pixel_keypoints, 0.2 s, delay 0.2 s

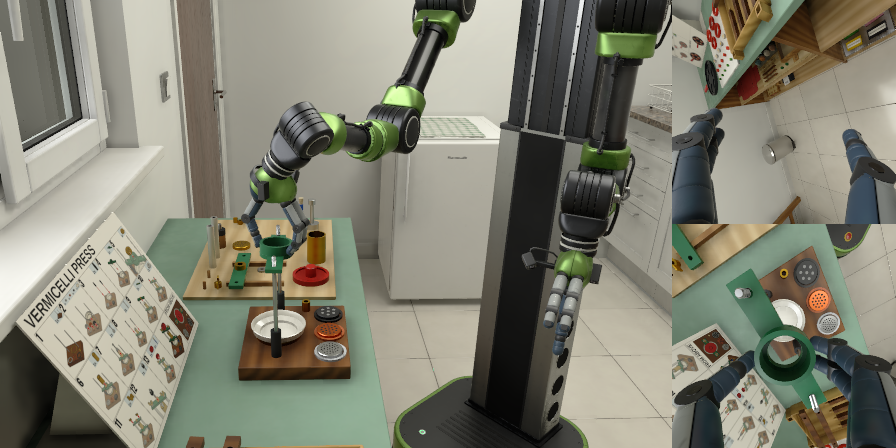R -115 36 1128, 1 93 37, 93 13 -35, 55, tips 0 -37 145, 12 35 147, -12 36 146. L 359 179 954, -34 88 -33, 33 44 84, 126, tips 0 75 145, 12 -74 147, -12 -74 147. Base. Camera 683, 1 -93 -37

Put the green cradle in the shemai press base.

R437487522426568519454576524t500517497i500486497m500486498 L735563500m500499500 B500500500
